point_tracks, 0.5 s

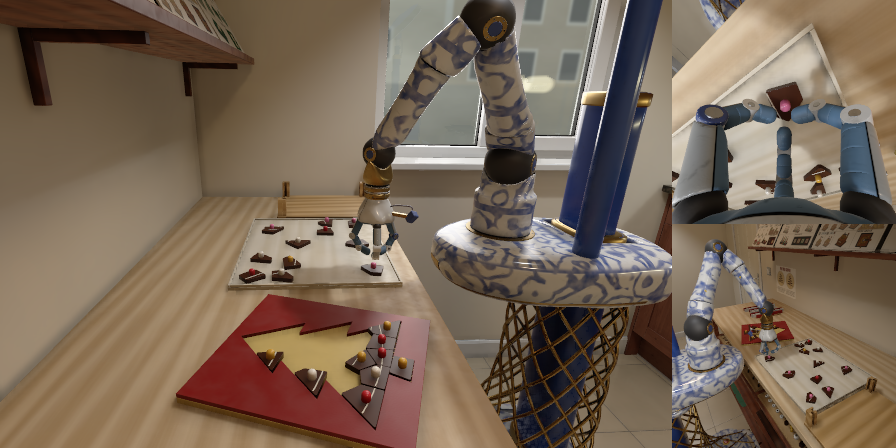R 93 78 980, -2 95 31, -87 14 -48, 20, tips 0 -18 133, 15 9 132, -15 9 133. Base. Camera 435, 2 -95 -32
0: (375.2, 207.8, 0.943)
1: (379.5, 253.3, 0.990)
2: (366.2, 256.3, 0.971)
3: (0.000, -0.018, 0.133)
4: (0.015, 0.009, 0.132)
5: (-0.015, 0.009, 0.133)
base: (0.000, 0.000, 0.000)

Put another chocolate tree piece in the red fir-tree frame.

0: (375.0, 216.2, 0.947)
1: (379.3, 261.2, 0.994)
2: (366.1, 264.2, 0.975)
5: (-0.015, 0.009, 0.132)
